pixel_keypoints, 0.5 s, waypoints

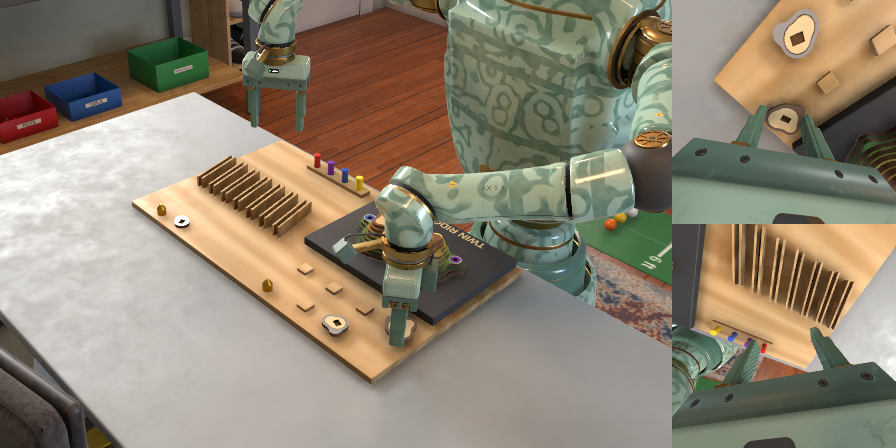R -106 -185 1361, -3 83 56, -99 -10 9, 71. L 90 144 1084, -3 83 56, 17 -55 82, 48. Base. Camera 755, 3 -83 -56

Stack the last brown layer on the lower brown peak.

R440252500465349500416344500 L569531497563613494561652501 B500500500
